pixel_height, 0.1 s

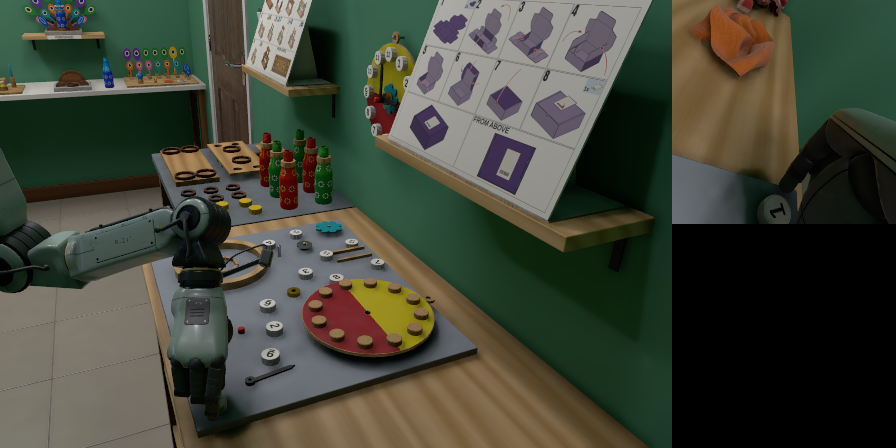R -171 571 623, 0 100 0, 7 0 -100, 25, tips 19 26 149, 19 87 150, 8 52 88, -13 48 79. Base. Camera 610, 1 42 91, 100 -2 0

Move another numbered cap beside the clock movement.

R214385056500500500500t500500500i500500500m500500500r500500500
